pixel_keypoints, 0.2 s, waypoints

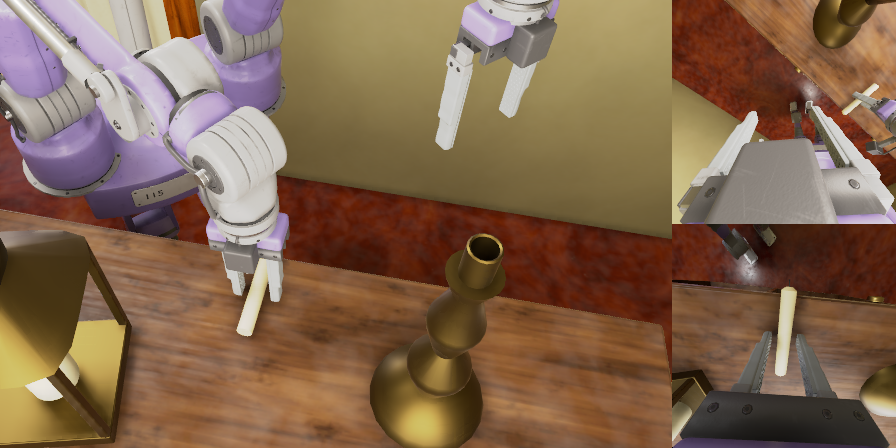R -98 80 738, -3 60 80, 98 16 -9, 36. L 150 -110 625, -3 60 80, -83 44 -36, 80. Camera 654, 3 -60 -80

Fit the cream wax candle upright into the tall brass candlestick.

R412508500413592498429595502 L670195500
